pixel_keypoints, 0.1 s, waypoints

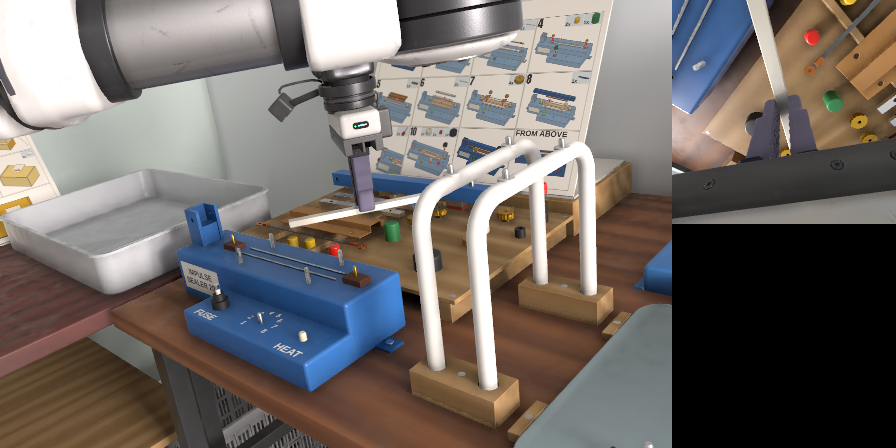R 36 -32 797, 16 93 34, -16 -31 94, 11. Base. Camera 328, -15 -93 -33

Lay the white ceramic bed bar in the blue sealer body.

R495333490510477492510468487 B500500500
